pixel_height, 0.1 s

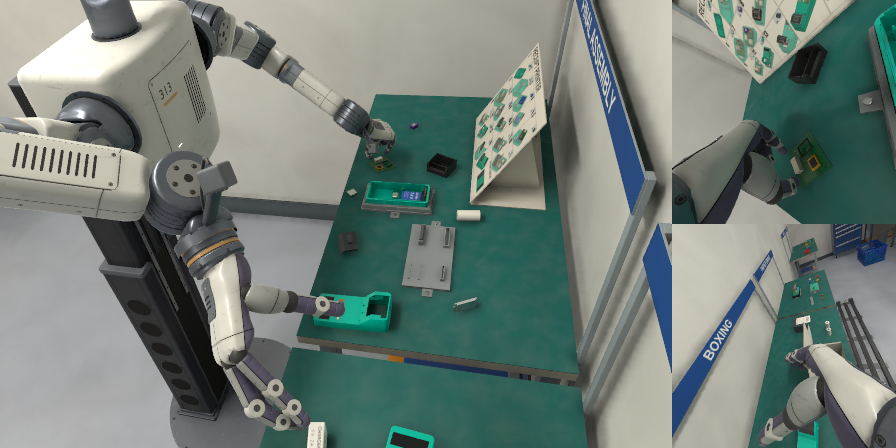R -62 459 299, 81 56 -15, -33 23 -92, 96, tips 15 -12 123, 21 106 124, 4 106 125, -13 107 122, -28 104 102. L 42 930 1309, -15 94 31, -90 0 -43, 22, tips 15 -21 125, 16 -73 125, 6 -44 74, -10 -41 66, -21 -40 59. Camera 961, -6 68 73, 100 9 0

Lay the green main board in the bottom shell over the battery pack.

R315359503 L378155021500500500495t500494500i500505500m500500500r500500499l500500500
